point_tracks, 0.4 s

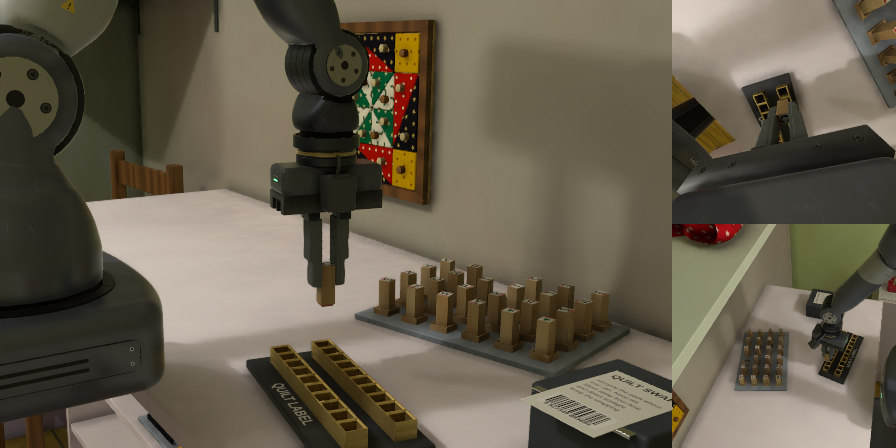R -11 54 875, -1 97 22, 93 -8 36, 15. Base. Camera 351, 1 -98 -21
0: (325.4, 163.0, 0.848)
1: (309.9, 274.2, 0.869)
2: (339.9, 271.0, 0.881)
base: (0.000, 0.000, 0.000)

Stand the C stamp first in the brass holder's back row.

0: (324.2, 180.1, 0.854)
1: (315.2, 289.4, 0.877)
2: (332.3, 287.4, 0.885)
